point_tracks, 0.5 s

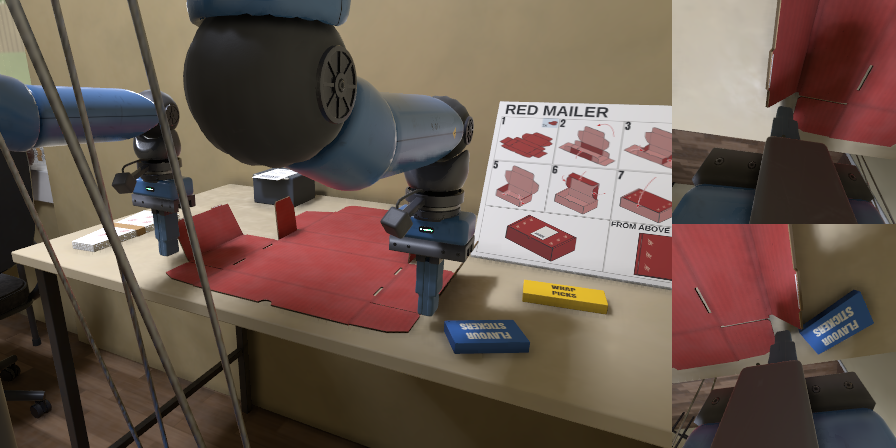R 120 103 632, 1 95 30, 89 13 -44, 0. L -287 40 836, 0 95 30, 89 14 -44, 0. Base. Camera 325, 0 -95 -30
0: (432.2, 213.3, 0.596)
1: (419.8, 300.5, 0.637)
2: (434.8, 303.6, 0.628)
10: (160.3, 177.4, 0.799)
11: (172.1, 247.0, 0.831)
12: (163.6, 245.1, 0.840)
base: (0.000, 0.000, 0.000)

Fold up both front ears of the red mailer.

0: (430.4, 225.5, 0.602)
1: (418.0, 311.1, 0.643)
2: (432.8, 314.4, 0.634)
10: (162.1, 187.5, 0.802)
11: (173.9, 256.6, 0.834)
12: (165.3, 254.6, 0.843)
